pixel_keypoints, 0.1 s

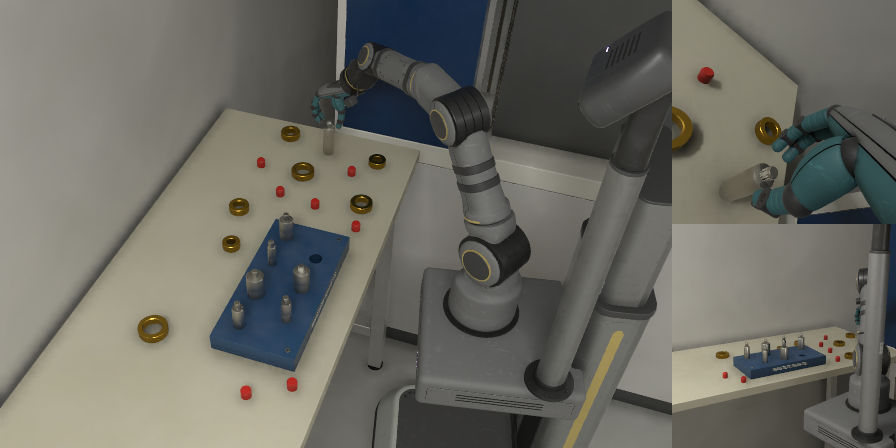R -16 -235 1726, -3 72 69, -82 -41 40, 38, tips 12 14 105, 20 64 105, 5 64 105. Base. Camera 1118, 2 -72 -69

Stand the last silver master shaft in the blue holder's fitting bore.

R493295513501367513483355511t500500500i500500500m500500500
